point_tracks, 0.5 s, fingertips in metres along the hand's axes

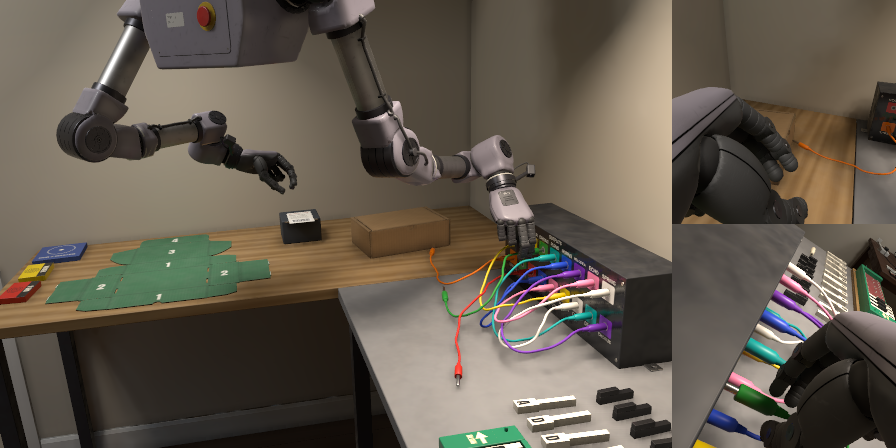R 403 57 1313, 15 94 29, 8 29 -96, 20, tips 15 29 124, 22 64 126, 5 64 125, -11 40 65, -27 38 59. L -124 -96 1517, 62 78 -11, -66 45 -60, 22, tips 15 -28 124, 22 -65 125, 5 -66 125, -11 -40 66, -27 -38 59. Base. Camera 596, -6 -95 -29
0: (517.7, 196.4, 1.278)
1: (517.8, 246.4, 1.333)
2: (524.7, 252.5, 1.294)
3 thumb: (0.015, 0.029, 0.124)
4 index: (0.022, 0.064, 0.126)
5 middle: (0.005, 0.064, 0.125)
6 ring: (-0.011, 0.040, 0.065)
7 little: (-0.027, 0.038, 0.059)
10: (256.3, 148.2, 1.530)
11: (279.4, 188.2, 1.504)
12: (291.4, 181.4, 1.530)
13 thumb: (0.015, -0.028, 0.124)
14 index: (0.022, -0.065, 0.125)
15 middle: (0.005, -0.066, 0.125)
16 ring: (-0.011, -0.040, 0.066)
17 little: (-0.027, -0.038, 0.059)
base: (0.000, 0.000, 0.000)

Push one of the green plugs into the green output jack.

0: (515.8, 196.7, 1.278)
1: (516.7, 247.7, 1.326)
2: (521.3, 251.9, 1.299)
3 thumb: (0.015, 0.034, 0.124)
4 index: (0.021, 0.056, 0.125)
5 middle: (0.005, 0.057, 0.125)
6 ring: (-0.011, 0.040, 0.066)
7 little: (-0.027, 0.038, 0.060)
10: (256.3, 148.2, 1.530)
11: (279.4, 188.3, 1.504)
12: (291.4, 181.4, 1.530)
13 thumb: (0.014, -0.029, 0.125)
15 middle: (0.005, -0.067, 0.125)
